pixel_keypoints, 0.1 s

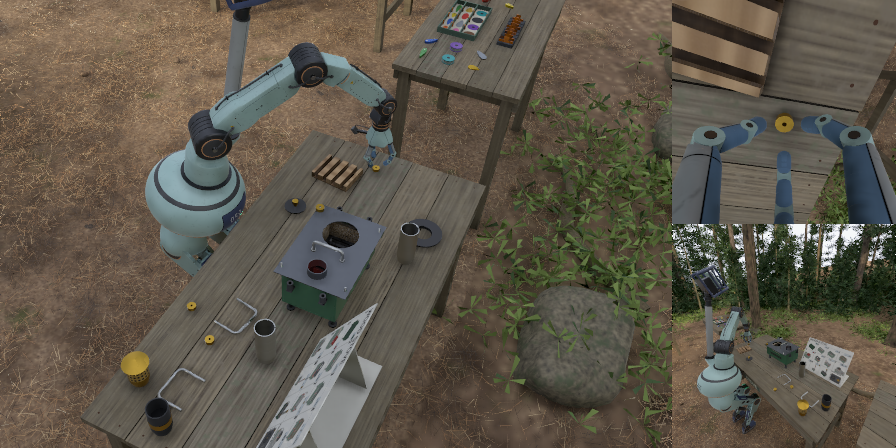R 147 -231 2367, -4 70 71, 70 -49 52, 46, tips 0 -31 146, 27 15 146, -27 16 147. Base. Camera 1575, 5 -70 -71

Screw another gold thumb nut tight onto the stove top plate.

R541372507533416508544406506t500500500i500500500m499500499 B500500500
